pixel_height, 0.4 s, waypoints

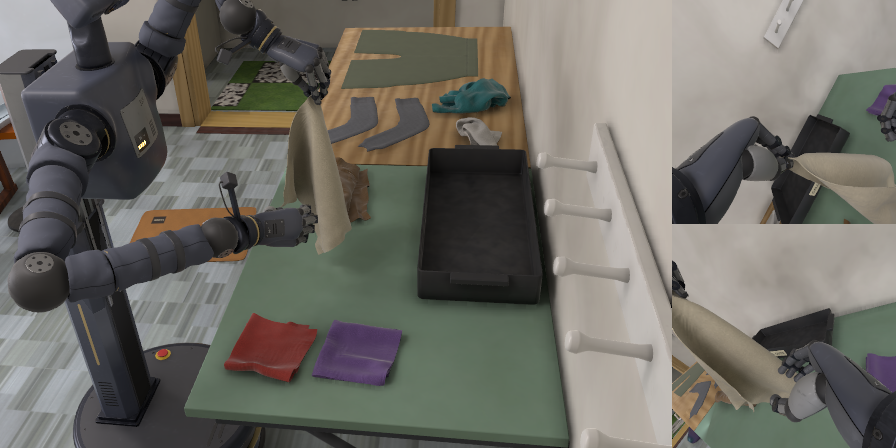R -140 792 1250, 7 39 92, 100 0 -8, 34, tips 15 23 124, 21 71 125, 4 74 125, -12 73 122, -28 74 109. L -76 596 1372, 34 93 14, -81 21 54, 0, tips 15 -44 125, 22 -51 126, 6 -48 125, -13 -47 122, -27 -49 109. Base. Camera 1019, -3 55 83, 100 6 0

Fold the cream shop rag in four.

R288203223502500499501t500499500i500501500m500498500r500500500l500500500 L315096423500500500501t505461477i497525488m499510494r500500500l500501500 B500500500
